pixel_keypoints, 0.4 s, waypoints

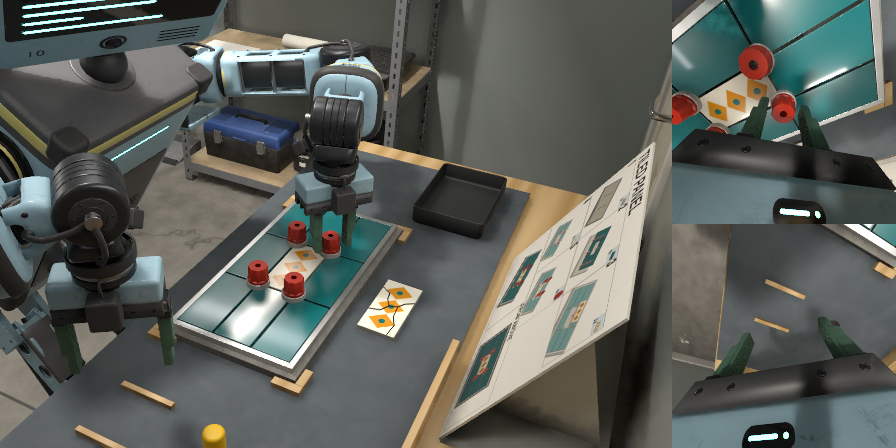R -241 149 740, -3 83 55, 99 -6 15, 90. L -7 27 1053, -4 83 55, 91 -20 36, 42. Base. Camera 666, 4 -83 -55

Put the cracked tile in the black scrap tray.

R270570500 L499409487513502488478513487 B500500500
